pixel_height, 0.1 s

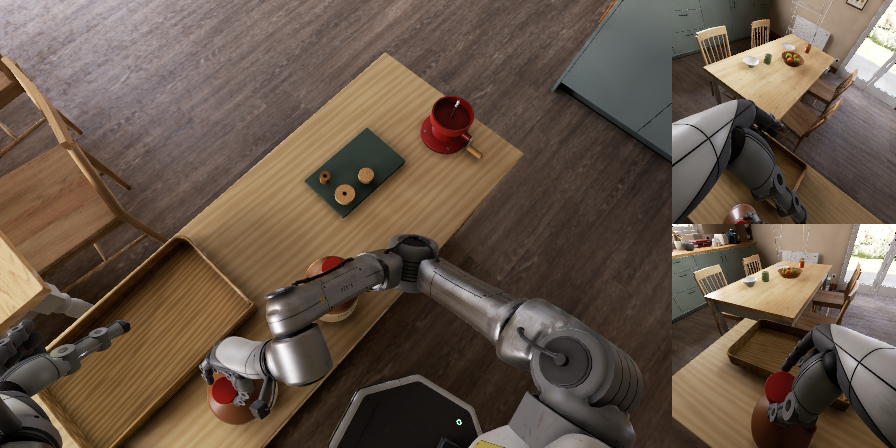R -189 854 2, -27 83 -48, -82 6 57, 33, tips 13 16 134, 16 82 135, 7 49 68, -12 47 60. L -289 502 62, 17 68 71, 95 -30 6, 104, tips 9 10 133, 25 -112 135, 7 -113 135, -11 -113 131. Camera 1135, 2 93 36, 100 -2 0

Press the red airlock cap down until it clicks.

R222389292500500500502t500499500i500503500m500499505r500499505 L068330633
